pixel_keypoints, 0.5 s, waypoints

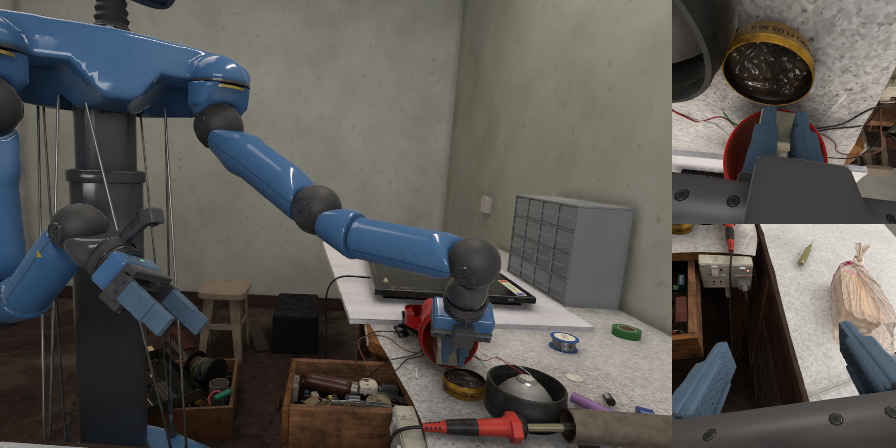R -215 135 567, 78 58 -25, -12 -25 -96, 94. L 211 236 741, 3 80 60, -99 -7 15, 16. Camera 382, 5 -99 -15

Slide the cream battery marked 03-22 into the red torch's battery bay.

R288566500 L620629519602685529621689528
